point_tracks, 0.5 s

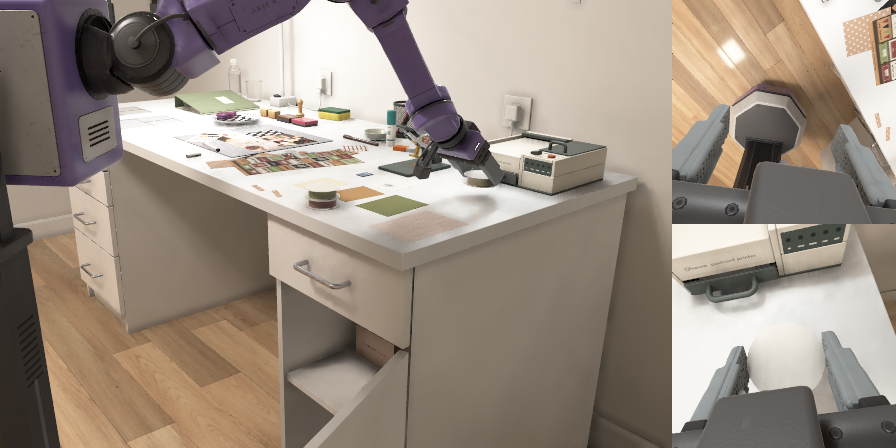R 289 -103 1276, 57 48 66, 63 26 -73, 67. L -438 -414 1392, 0 94 33, 99 4 -9, 94. Camera 1124, 0 -94 -33
0: (452.6, 137.2, 1.197)
1: (463.0, 167.2, 1.308)
2: (497.7, 175.9, 1.245)
10: (127.5, -26.7, 1.353)
11: (158.6, 32.8, 1.387)
12: (108.0, 32.4, 1.398)

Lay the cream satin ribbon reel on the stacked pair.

0: (429.9, 131.0, 1.194)
1: (447.2, 162.3, 1.301)
2: (477.6, 171.2, 1.234)
10: (127.6, -26.7, 1.353)
11: (158.7, 32.7, 1.387)
12: (108.1, 32.3, 1.398)
